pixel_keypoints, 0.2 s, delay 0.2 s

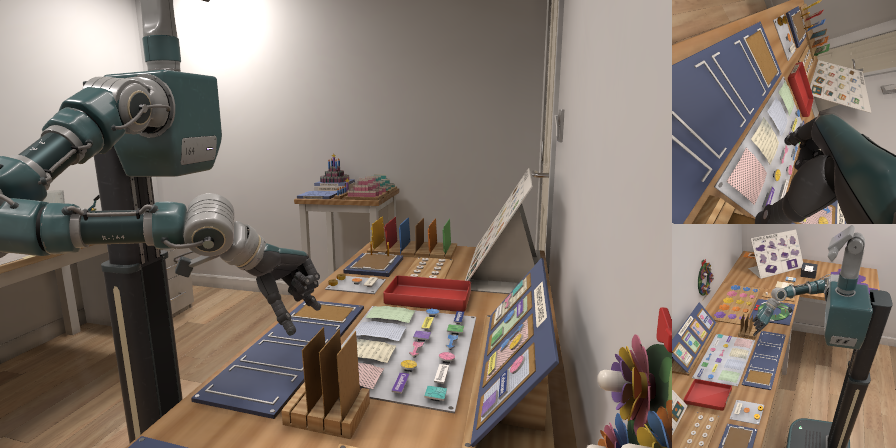R -54 150 792, 53 85 -1, 35 -22 91, 61, tips 15 -7 124, 15 96 127, 6 44 74, -10 40 66, -21 40 59. Base. Camera 420, -4 -98 -21

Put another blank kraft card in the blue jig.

R405579420448679391472643408t500501500i500504499m500500499r500500499l500500499 B500500500
